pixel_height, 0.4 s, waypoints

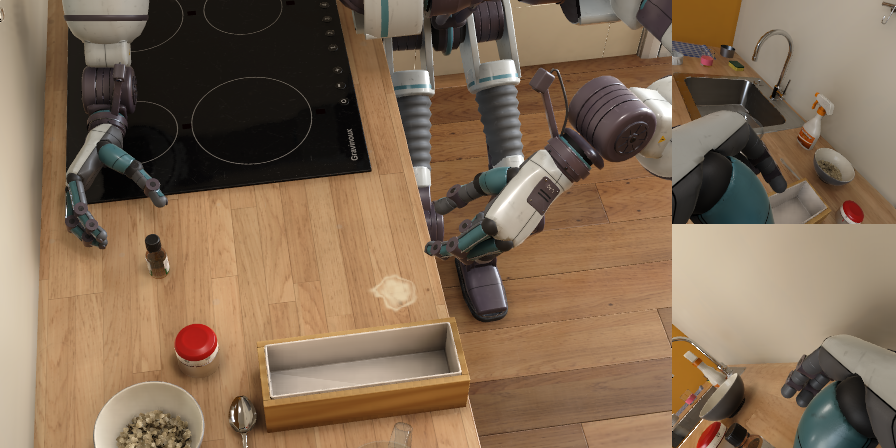R -348 1359 1103, 63 24 -74, -77 1 -64, 90, tips 21 3 154, 30 113 155, 6 114 154. L 120 1136 897, -74 64 21, 23 -6 97, 28, tips 22 -23 153, 22 -90 155, 8 -54 93. Camera 1418, -1 78 62, 100 2 0

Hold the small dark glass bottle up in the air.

R127215058500500500499t500501500i500500500m500500500 L397241240504513538501t500499500i500498500m500500500
